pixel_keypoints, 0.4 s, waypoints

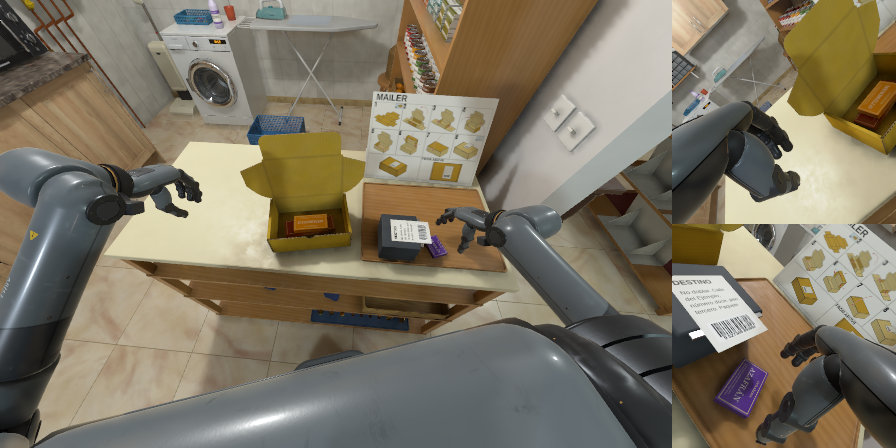R 349 32 676, -7 58 81, -28 -80 54, 87, tips 16 -5 124, 28 99 125, 6 99 125, -17 98 121. L -339 -45 514, 2 50 87, -22 85 -49, 26, tips 16 -25 124, 25 -68 125, 6 -68 124, -15 -69 121. Base. Head -12 55. Camera 1478, 0 -57 -82

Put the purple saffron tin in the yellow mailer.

R619496552609552545591508543t500500500i500500500m500500500r500500500 L314413500346484497358455504t500500500i500500500m500500500r500500500 B500500500 E499499
